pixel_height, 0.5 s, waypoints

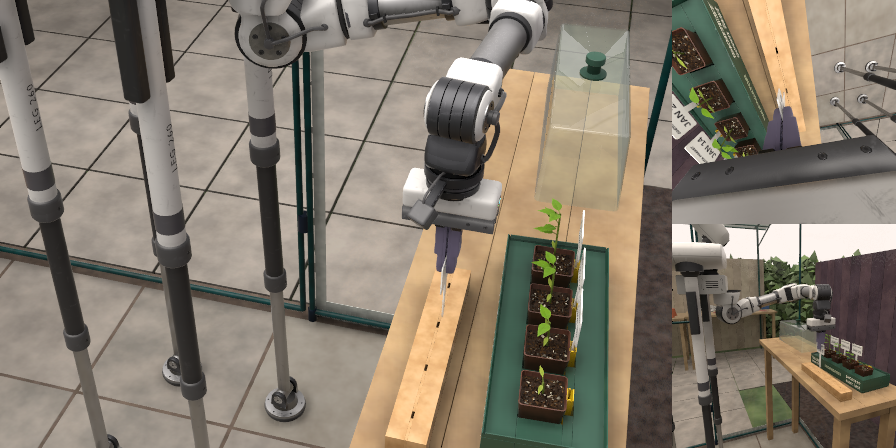R 138 807 917, 1 100 0, -96 1 29, 1. Base. Camera 958, 0 63 78, 100 0 0

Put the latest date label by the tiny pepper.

R552292211500494500499 B500500500
